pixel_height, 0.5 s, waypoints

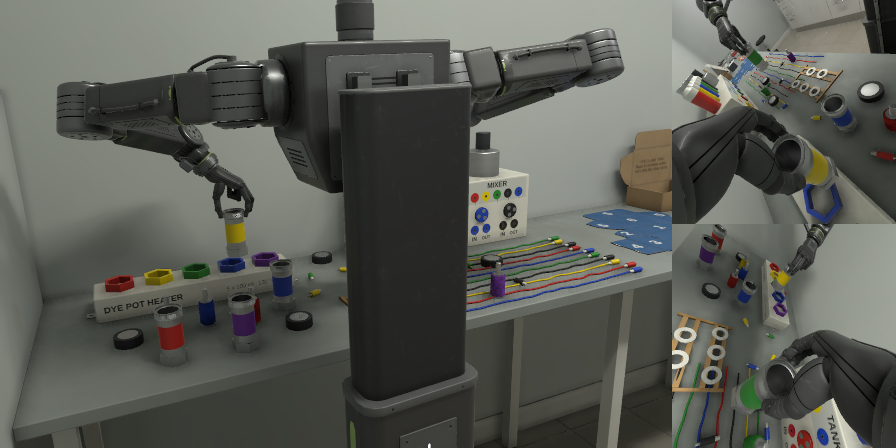R 203 278 1328, 1 100 0, -99 1 17, 45, tips 13 10 104, 20 67 106, 5 67 105, -8 35 48, -18 34 43. L -258 315 1282, 0 100 1, -99 0 -16, 45, tips 12 -10 105, 20 -68 105, 5 -68 106, -9 -35 47, -18 -35 43. Base. Camera 528, -1 27 96, 100 4 0

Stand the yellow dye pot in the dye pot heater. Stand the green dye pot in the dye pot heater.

R423184251500500500486t501521496i499490499m500489497r499501500l500500499 L172220203499498500485t501479496i499510499m500511498r500500500l500500500 B500500500
